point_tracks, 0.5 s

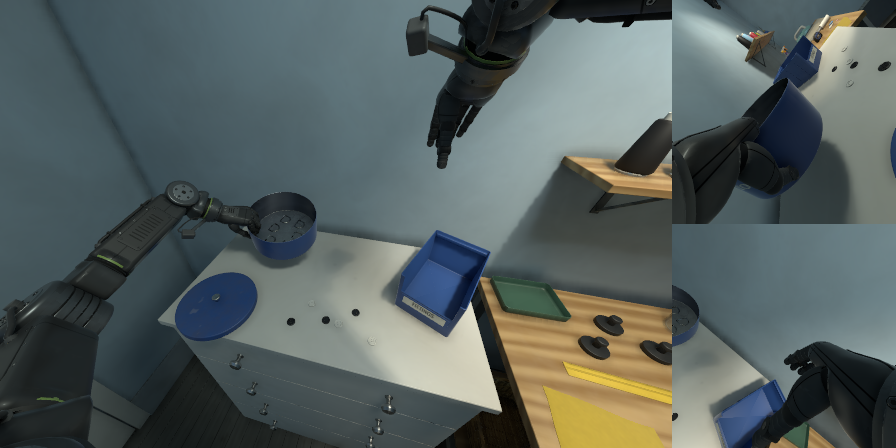R 158 -114 347, -1 81 59, 23 -57 79, 81, tips 13 -10 103, 18 89 104, 3 90 105, -11 90 102, -24 88 86. L -243 32 660, 20 59 78, -97 22 8, 0, tips 14 -29 104, 17 -40 105, 5 -39 103, -10 -40 102, -23 -52 91. Camera 542, 1 -80 -60
0: (464.2, 51.7, 0.276)
1: (441.5, 160.7, 0.308)
2: (433.0, 140.0, 0.387)
3: (0.013, -0.010, 0.103)
4: (0.018, 0.089, 0.104)
5: (0.003, 0.090, 0.105)
6: (-0.011, 0.090, 0.102)
7: (-0.024, 0.088, 0.086)
10: (229.4, 207.5, 0.566)
11: (249.3, 234.5, 0.661)
12: (255.7, 233.0, 0.659)
13: (0.014, -0.029, 0.104)
14: (0.017, -0.040, 0.105)
15: (0.005, -0.039, 0.103)
16: (-0.010, -0.040, 0.102)
17: (-0.023, -0.052, 0.091)

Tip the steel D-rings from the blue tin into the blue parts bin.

0: (464.4, 51.5, 0.276)
1: (441.7, 160.7, 0.307)
2: (433.1, 139.9, 0.386)
10: (266.7, 190.6, 0.536)
11: (286.3, 214.2, 0.641)
12: (292.6, 214.1, 0.635)
13: (0.014, -0.061, 0.087)
14: (0.016, -0.021, 0.094)
15: (0.004, -0.036, 0.101)
16: (-0.009, -0.036, 0.100)
